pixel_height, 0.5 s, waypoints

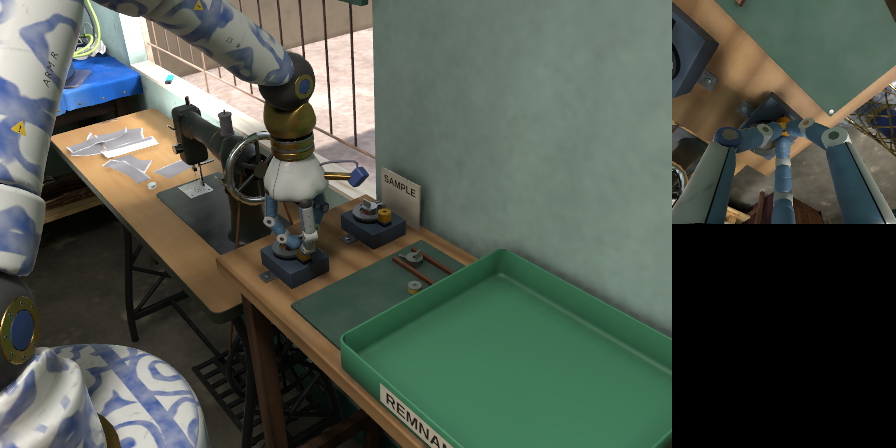R -78 524 794, 0 100 0, -64 0 -77, 7, tips 0 -11 144, 11 5 145, -10 4 145. Base. Camera 588, -3 53 85, 100 5 0

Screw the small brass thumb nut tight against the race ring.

R301243062500482500525t500489503i509507501m489508502 B500500500
